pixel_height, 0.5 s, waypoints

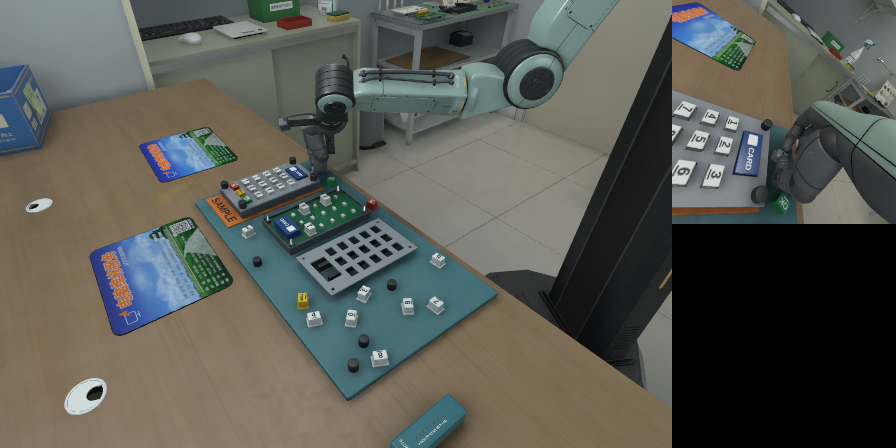R -55 500 842, 1 100 0, -24 0 97, 1, tips 22 40 128, 25 68 131, 8 52 85, -13 49 75. Base. Camera 522, -2 62 78, 100 2 0

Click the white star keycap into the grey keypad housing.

R316163034500500500499t501505498i501496498m500500493r500501494 B500500500
